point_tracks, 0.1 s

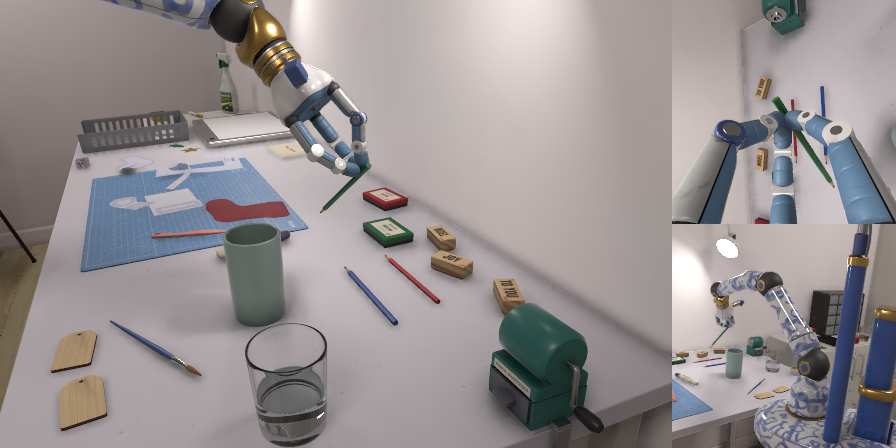R 25 -80 679, 62 78 -2, -68 55 49, 0, tips 0 -6 146, 7 5 147, -7 2 146. Camera 406, -4 -92 -39
0: (297.6, 89.9, 0.681)
1: (359.9, 156.9, 0.674)
2: (349.2, 166.2, 0.684)
3: (0.000, -0.006, 0.146)
4: (0.007, 0.005, 0.147)
5: (-0.007, 0.002, 0.146)

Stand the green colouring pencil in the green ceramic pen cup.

0: (277.8, 75.7, 0.689)
1: (343.4, 133.8, 0.666)
2: (331.1, 147.6, 0.677)
3: (0.000, 0.007, 0.139)
4: (-0.011, -0.006, 0.134)
5: (0.010, -0.005, 0.134)
